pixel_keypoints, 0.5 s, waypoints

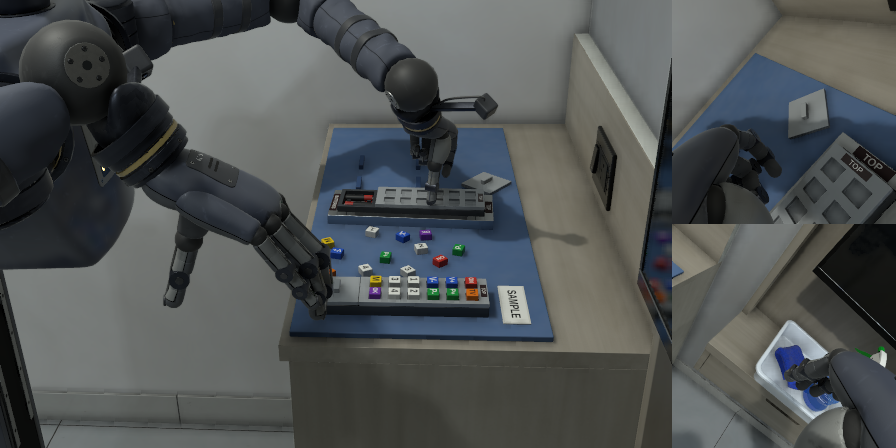R -75 56 720, 3 88 47, 100 -3 -1, 96, tips 15 -12 123, 21 106 124, 4 106 125, -13 107 122, -28 104 102. L 162 -64 1372, 3 88 47, -38 45 -81, 44, tips 15 -3 126, 15 -82 116, 6 -44 74, -10 -40 67, -21 -39 60. Base. Camera 643, -3 -88 -47

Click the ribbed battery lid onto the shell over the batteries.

R398401502 L617322516607434526624421506t501487480i502515492m500500500r500500500l500500499 B500500500
